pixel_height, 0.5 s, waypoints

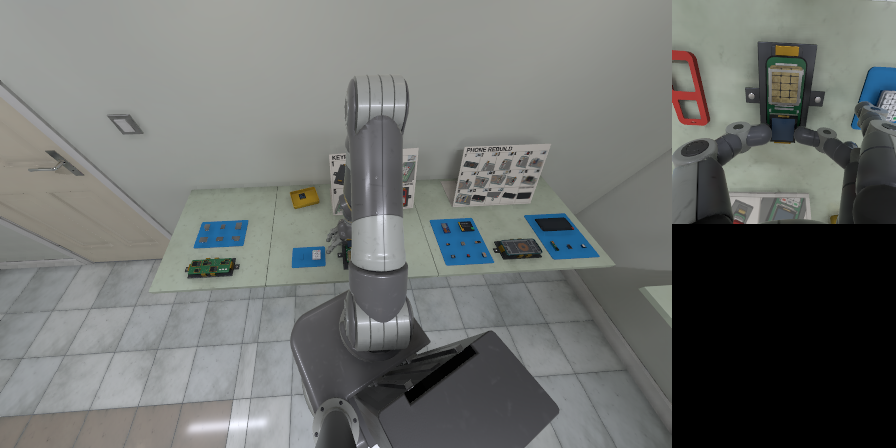R 64 865 500, 2 100 0, -100 2 -6, 26, tips 0 -27 158, 30 97 176, 0 22 160, -30 96 175. Base. Head -28 55. Camera 916, 0 82 57, 100 0 0

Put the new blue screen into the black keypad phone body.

R349243048500500500485t500504497i500500500m500493496r500500500 B500500500
